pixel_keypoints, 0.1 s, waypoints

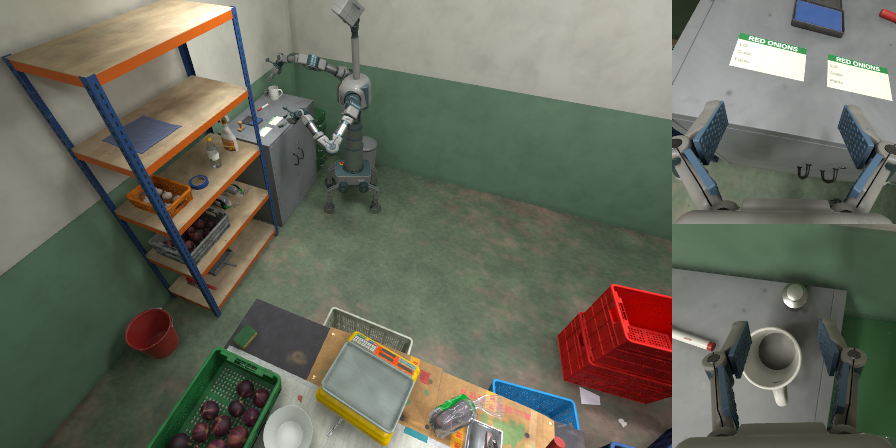R -554 -1223 2808, -58 46 67, 22 -70 68, 61. L -406 -753 2462, -80 11 59, 28 -80 53, 96. Base. Camera 1419, 0 -67 -74

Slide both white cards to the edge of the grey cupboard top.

R436270507429288509432283508 L451337512443338513437351512 B500500500
